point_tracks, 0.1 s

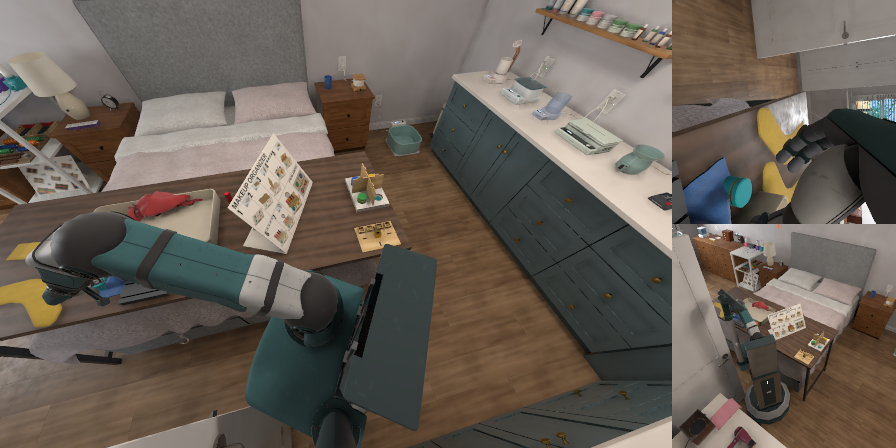R -784 198 699, -30 4 95, -85 43 -29, 58, tips 15 10 125, 21 83 126, 4 83 125. Base. Head -70 55. Camera 1648, 0 -57 -82
0: (48.6, 296.8, 0.585)
1: (98.2, 280.2, 0.711)
2: (68.7, 292.9, 0.688)
3: (0.015, 0.010, 0.125)
4: (0.021, 0.083, 0.126)
5: (0.004, 0.083, 0.125)
base: (0.000, 0.000, 0.000)
head: (-1.221, 0.958)

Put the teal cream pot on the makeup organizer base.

0: (44.6, 292.7, 0.615)
1: (92.5, 276.8, 0.740)
2: (63.9, 288.7, 0.717)
5: (0.004, 0.084, 0.125)
head: (-1.220, 0.959)
